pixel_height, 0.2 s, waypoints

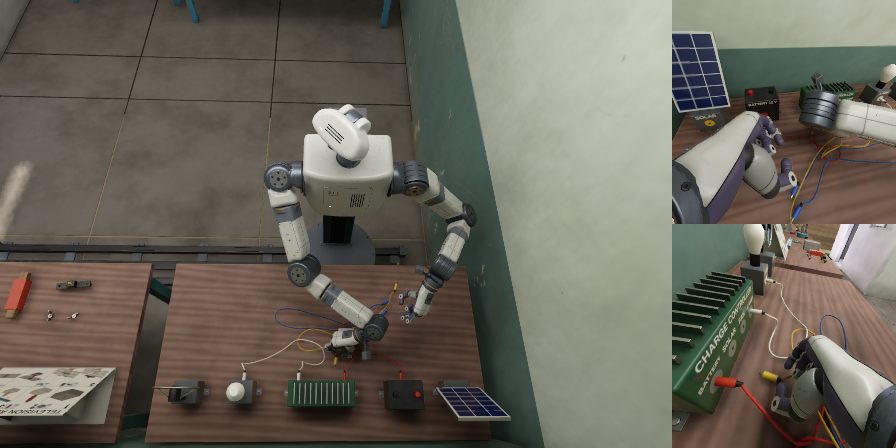R 62 1489 132, -10 89 -44, -97 0 23, 12, tips 17 28 106, 17 67 108, 6 44 74, -10 40 66, -22 39 59. L 275 1339 275, -62 78 -3, -5 0 100, 11, tips 17 -29 106, 18 -65 108, 6 -43 74, -10 -40 66, -22 -39 60. Base. Camera 1518, 3 91 41, 100 -4 0

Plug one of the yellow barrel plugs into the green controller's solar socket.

R336356022500500500501t500500500i500500500m500500500r500500500l500500500 L399308179500500500501t500501500i500500500m500500500r500500500l501500500
